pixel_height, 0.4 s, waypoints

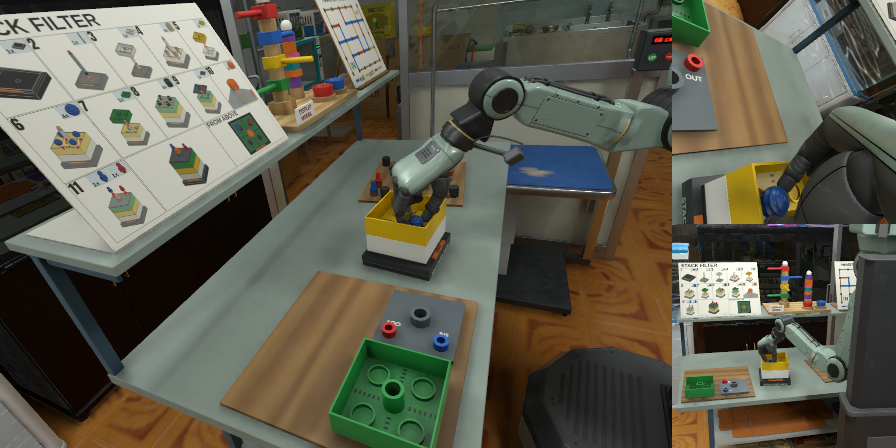R 115 376 635, -7 96 26, -97 0 -25, 15, tips 19 33 149, 20 80 150, 8 54 76, -13 51 67. Base. Camera 494, -6 50 86, 99 12 0

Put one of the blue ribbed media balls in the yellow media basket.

R414217117500500500507t501496500i500505500m500500500 B500500500
